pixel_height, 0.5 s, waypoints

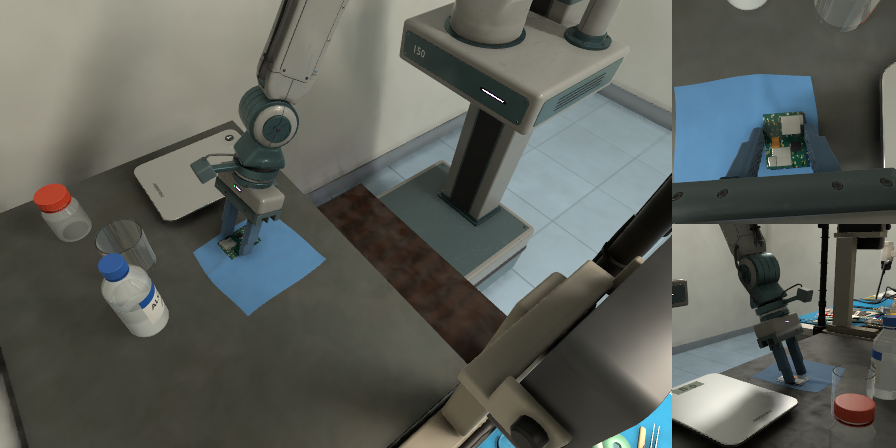R -155 571 438, -30 92 -26, -68 -2 73, 43. Camera 588, 2 77 64, 100 -2 0

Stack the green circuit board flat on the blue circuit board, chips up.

R236237019500500500515
